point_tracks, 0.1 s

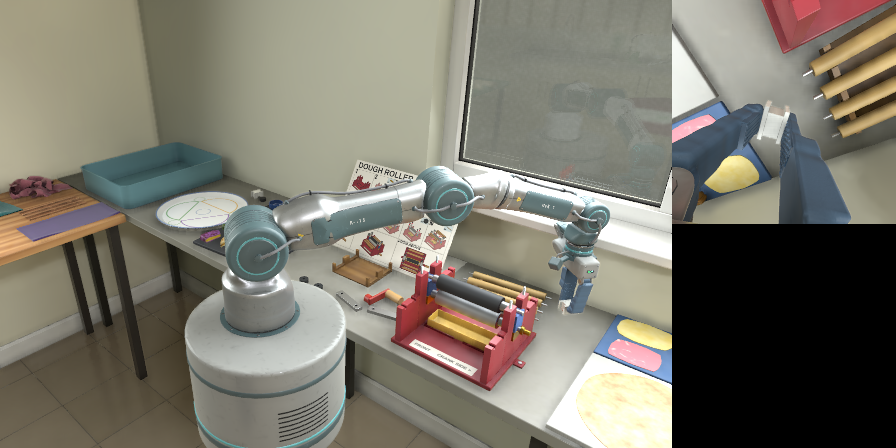R 588 199 1339, 0 90 43, -15 -43 89, 27. Base. Camera 838, 0 -90 -43
0: (575.0, 259.9, 1.287)
1: (570.8, 306.2, 1.319)
2: (561.0, 295.9, 1.360)
base: (0.000, 0.000, 0.000)

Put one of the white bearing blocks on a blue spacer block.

0: (578.4, 242.0, 1.265)
1: (572.3, 288.6, 1.300)
2: (564.6, 280.5, 1.333)
